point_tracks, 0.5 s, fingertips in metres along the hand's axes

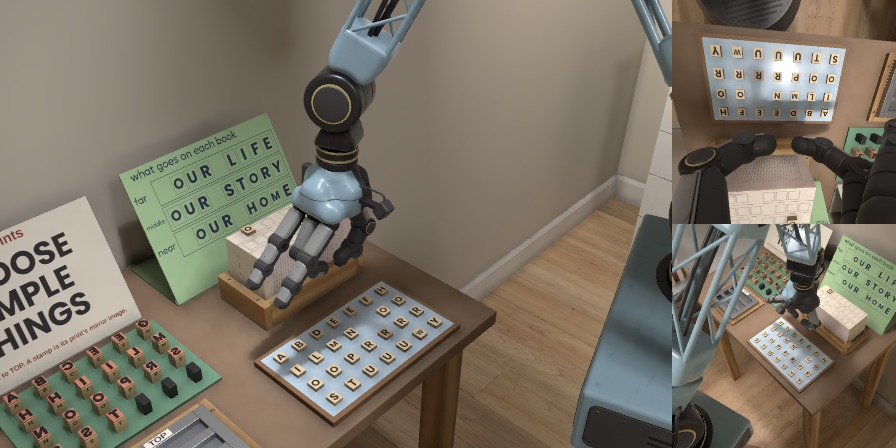R -8 65 1148, -5 86 50, -71 32 -63, 17, tips 0 -21 158, 30 125 157, 0 19 160, -30 125 157. Camera 1608, -2 -83 -56
0: (333.7, 196.5, 1.088)
1: (338.5, 261.4, 1.159)
2: (321.1, 270.1, 1.136)
3 thumb: (0.000, -0.021, 0.158)
4 index: (0.030, 0.125, 0.157)
5 middle: (0.000, 0.019, 0.160)
6 ring: (-0.030, 0.125, 0.157)

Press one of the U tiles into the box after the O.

0: (380.7, 255.1, 1.063)
1: (385.4, 315.9, 1.138)
2: (368.5, 327.0, 1.115)
3 thumb: (0.000, -0.022, 0.158)
4 index: (0.030, 0.124, 0.157)
6 ring: (-0.030, 0.124, 0.157)
